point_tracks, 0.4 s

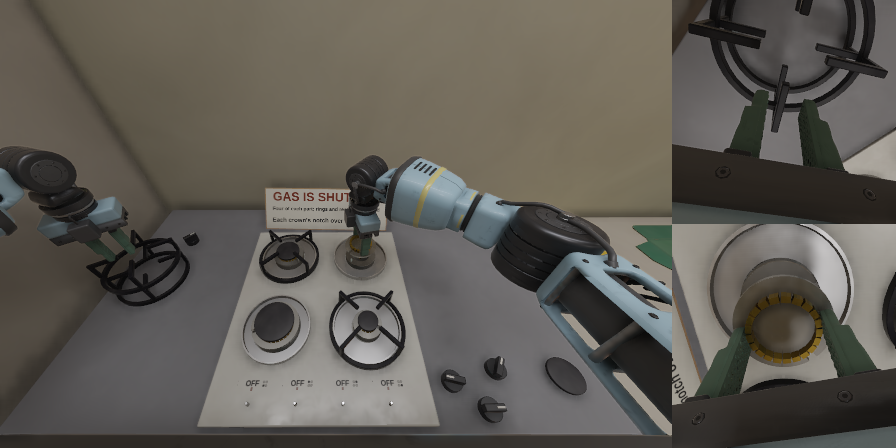R 68 49 630, 1 73 69, 21 67 -71, 61. L -489 62 517, 0 72 69, 86 -36 37, 28. Base. Head 0 44. Camera 553, 0 -73 -69
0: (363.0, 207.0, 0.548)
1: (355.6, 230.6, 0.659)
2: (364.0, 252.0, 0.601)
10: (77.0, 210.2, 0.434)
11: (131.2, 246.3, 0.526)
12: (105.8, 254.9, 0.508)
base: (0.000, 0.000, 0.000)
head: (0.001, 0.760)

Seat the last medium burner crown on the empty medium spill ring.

0: (363.2, 208.4, 0.552)
1: (356.4, 233.3, 0.658)
2: (363.4, 250.9, 0.611)
10: (77.2, 210.3, 0.434)
11: (131.4, 246.4, 0.526)
12: (105.9, 255.0, 0.508)
